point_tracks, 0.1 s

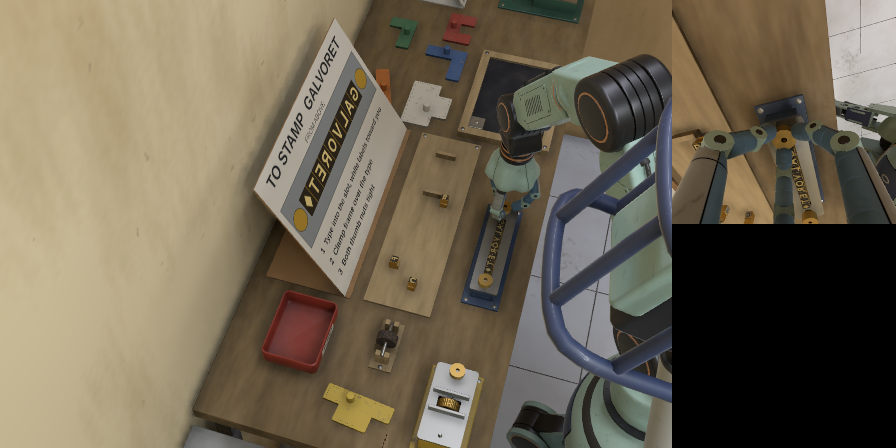R 316 -35 1697, 2 59 81, 46 71 -53, 19, tips 0 -18 145, 16 8 146, -15 9 146. Base. Camera 1422, -2 -58 -81
0: (513.1, 163.1, 1.600)
1: (498.6, 196.8, 1.708)
2: (510.4, 211.7, 1.687)
3: (0.000, -0.018, 0.145)
4: (0.016, 0.008, 0.146)
5: (-0.015, 0.009, 0.146)
base: (0.000, 0.000, 0.000)

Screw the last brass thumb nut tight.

0: (513.1, 161.9, 1.597)
1: (499.3, 198.7, 1.701)
2: (509.6, 207.4, 1.689)
4: (0.016, 0.008, 0.145)
5: (-0.015, 0.009, 0.145)
